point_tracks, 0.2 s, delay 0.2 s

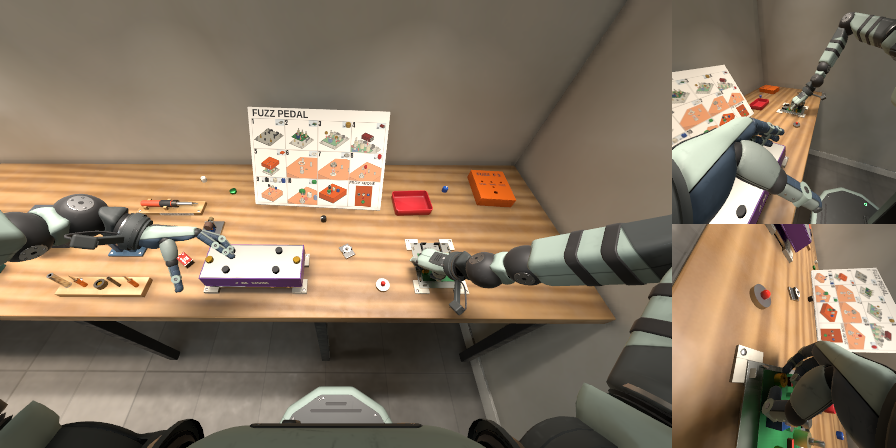R 244 130 695, 17 45 88, -76 -51 41, 13, tips 15 21 90, 14 57 92, 5 36 63, -8 34 56. L -239 84 468, 51 85 17, -74 53 -41, 81, tips 13 10 103, 18 -89 104, 3 -89 105, -11 -90 102. Base. Head 0 52. Camera 644, 0 -62 -78
0: (431.9, 256.0, 0.590)
1: (430.5, 274.4, 0.688)
2: (419.5, 267.3, 0.702)
3: (0.015, 0.021, 0.090)
4: (0.014, 0.057, 0.092)
5: (0.005, 0.036, 0.063)
6: (-0.008, 0.034, 0.056)
10: (163.7, 212.8, 0.447)
11: (177.1, 286.0, 0.448)
12: (229.6, 252.9, 0.488)
13: (0.013, 0.010, 0.103)
14: (0.018, -0.089, 0.104)
15: (0.003, -0.089, 0.105)
16: (-0.011, -0.090, 0.102)
base: (0.000, 0.000, 0.000)
head: (0.000, 0.900)

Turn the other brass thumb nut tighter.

0: (432.0, 255.8, 0.590)
1: (429.6, 273.7, 0.690)
2: (420.4, 267.8, 0.701)
3: (0.014, 0.024, 0.091)
4: (0.015, 0.051, 0.091)
10: (163.7, 212.8, 0.447)
11: (177.1, 286.0, 0.448)
12: (229.6, 252.8, 0.489)
base: (0.000, 0.000, 0.001)
head: (-0.002, 0.899)
